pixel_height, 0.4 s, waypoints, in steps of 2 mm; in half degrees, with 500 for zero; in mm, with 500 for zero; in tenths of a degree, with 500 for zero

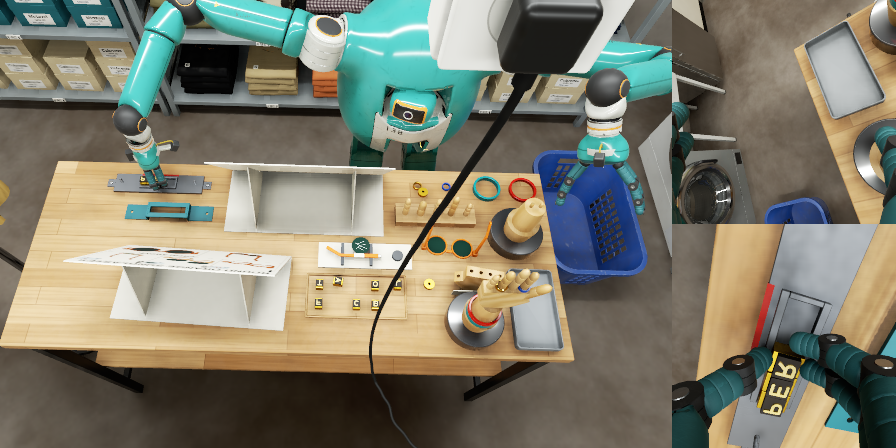R -462 1155 715, -1 100 -4, 32 -3 -95, 15, tips 0 -17 145, 12 12 145, -12 18 147. L 559 896 503, 16 76 -63, -82 46 35, 126, tips 0 75 145, 12 -74 147, -12 -74 147. Base. Camera 2066, 1 89 45, 100 -1 0

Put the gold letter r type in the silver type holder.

R158176457500500500506t500497500i500503500m500504500 L598201585 B500500500
